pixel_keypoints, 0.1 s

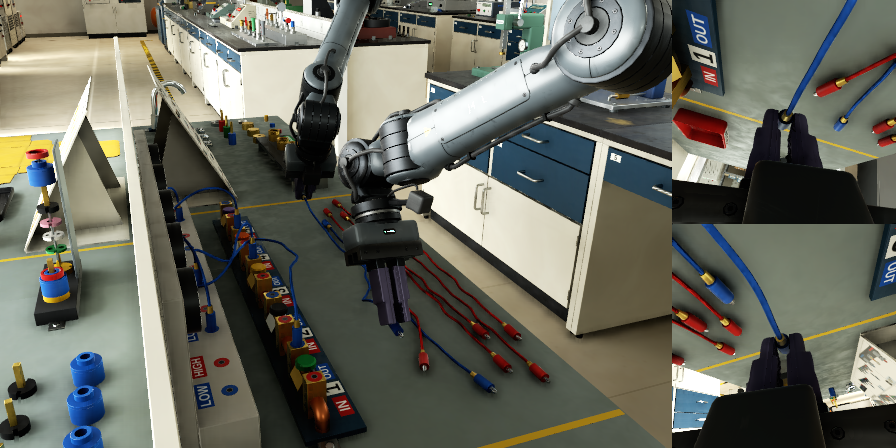R -67 -68 1258, -17 55 81, -98 1 -21, 11. L 77 120 807, 15 97 -19, 91 -6 42, 11. Base. Camera 493, 0 -92 -39

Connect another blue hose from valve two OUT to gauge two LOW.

R472380472469448465459447468 L541488470556621482543625484 B500500500
